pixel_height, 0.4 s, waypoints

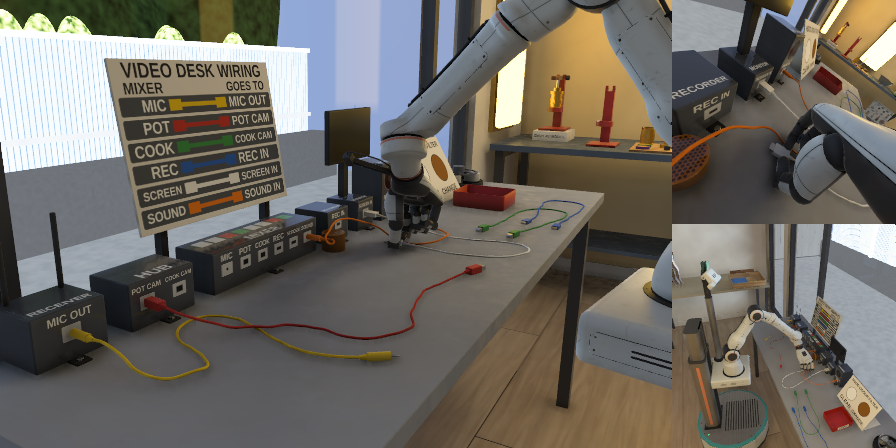R 140 375 1255, -8 100 4, 40 -1 92, 1, tips 25 54 154, 25 91 154, 9 61 92, -14 58 83, -30 58 75. Base. Camera 372, 0 25 97, 100 0 0

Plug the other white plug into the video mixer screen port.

R397229043500499501499t502517491i503483493m500503496r499502496l500502497 B500501500
